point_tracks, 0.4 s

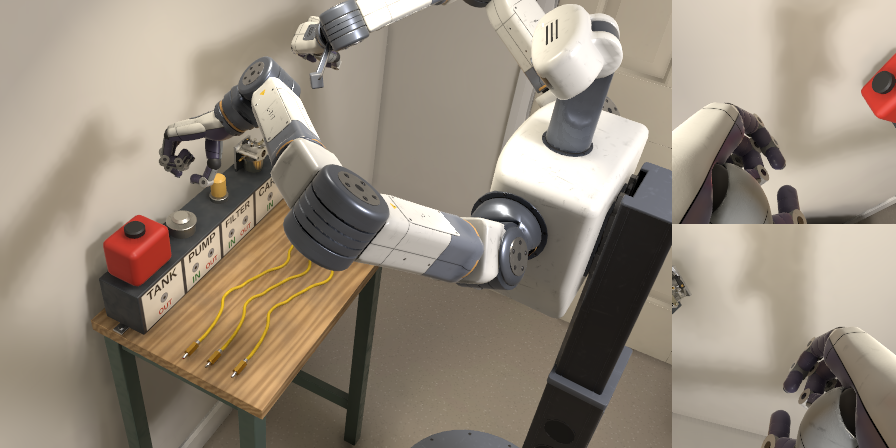R -28 -327 1512, 28 20 94, -87 -35 34, 8, tips 18 30 106, 18 63 107, 7 43 74, -10 40 65, -21 39 60. L -246 -66 1202, -30 91 30, 90 37 -23, 7, tips 18 -31 105, 18 -62 107, 6 -43 73, -10 -40 66, -22 -40 59. Camera 1173, 5 -75 -65
0: (302.1, 35.5, 1.399)
1: (327.2, 63.4, 1.507)
2: (315.3, 59.6, 1.517)
3: (0.018, 0.030, 0.106)
4: (0.018, 0.063, 0.107)
5: (0.007, 0.043, 0.074)
6: (-0.010, 0.040, 0.065)
7: (-0.021, 0.039, 0.060)
10: (200.7, 111.0, 1.167)
11: (189.5, 185.0, 1.199)
12: (175.3, 179.0, 1.205)
13: (0.018, -0.031, 0.105)
14: (0.018, -0.062, 0.107)
15: (0.006, -0.043, 0.073)
16: (-0.010, -0.040, 0.066)
17: (-0.022, -0.040, 0.059)

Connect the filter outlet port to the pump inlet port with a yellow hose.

0: (300.2, 36.1, 1.402)
1: (325.9, 64.2, 1.509)
2: (312.9, 60.0, 1.520)
3: (0.018, 0.029, 0.107)
4: (0.017, 0.065, 0.107)
5: (0.007, 0.043, 0.075)
10: (201.8, 108.9, 1.197)
11: (183.4, 182.1, 1.198)
12: (168.6, 175.9, 1.209)
13: (0.018, -0.029, 0.106)
14: (0.018, -0.065, 0.108)
15: (0.006, -0.043, 0.075)
16: (-0.010, -0.040, 0.067)
17: (-0.021, -0.040, 0.060)
